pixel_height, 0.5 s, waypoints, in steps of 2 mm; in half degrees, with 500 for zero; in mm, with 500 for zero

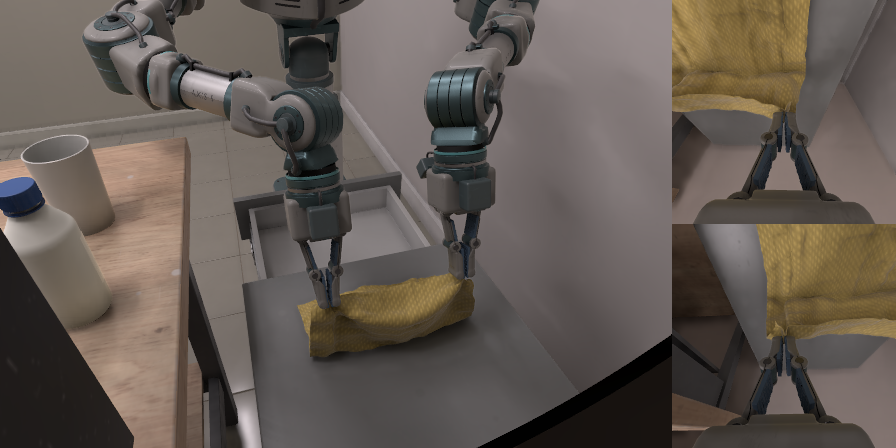R -23 407 384, 8 94 -33, 97 0 24, 2. L 157 406 429, 8 94 -32, 97 0 24, 2. Camera 1139, -2 61 79, 100 3 0

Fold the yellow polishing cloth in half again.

R323302339499500500503 L445276339499500500498
